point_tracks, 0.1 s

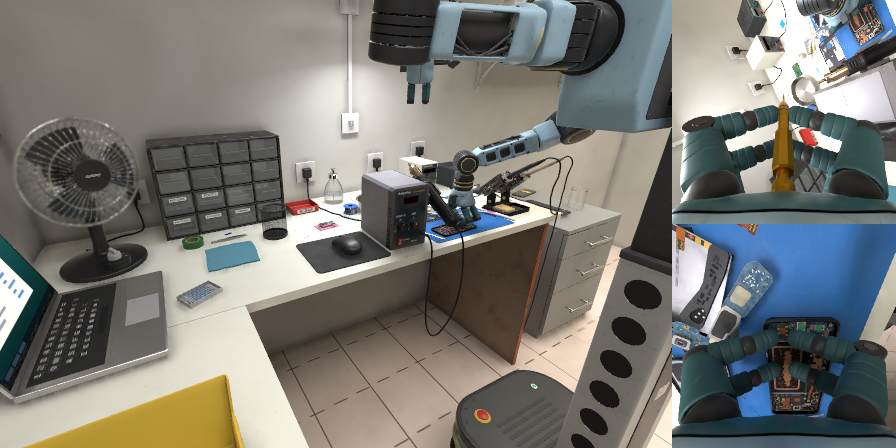R 420 7 1169, 5 91 40, 49 33 -81, 7, tips 19 -12 109, 19 11 108, -19 12 109, -19 -11 108. L 223 -349 938, 14 40 91, -12 92 -38, 4, tips 19 10 109, 19 -11 109, -19 -6 107, -19 6 107. Base. Camera 1214, -2 -92 -39
0: (461.5, 191.6, 1.121)
1: (454.9, 223.7, 1.180)
2: (461.1, 226.3, 1.158)
3: (0.019, -0.012, 0.109)
4: (0.019, 0.011, 0.108)
5: (-0.019, 0.012, 0.109)
6: (-0.019, -0.011, 0.108)
10: (420.0, 59.2, 0.829)
11: (416.2, 99.1, 0.933)
12: (416.4, 92.2, 0.942)
13: (0.019, 0.010, 0.109)
14: (0.019, -0.011, 0.109)
15: (-0.019, -0.006, 0.107)
16: (-0.019, 0.006, 0.107)
base: (0.000, 0.000, 0.000)

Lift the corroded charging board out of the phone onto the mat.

0: (461.4, 192.0, 1.122)
1: (455.7, 224.4, 1.178)
2: (460.2, 226.4, 1.162)
3: (0.019, -0.007, 0.109)
4: (0.019, 0.007, 0.109)
5: (-0.019, 0.007, 0.109)
6: (-0.019, -0.007, 0.109)
10: (420.0, 59.2, 0.829)
11: (416.1, 98.4, 0.934)
12: (416.3, 92.8, 0.942)
13: (0.019, 0.006, 0.106)
14: (0.019, -0.004, 0.104)
15: (-0.019, -0.001, 0.104)
16: (-0.019, 0.001, 0.104)
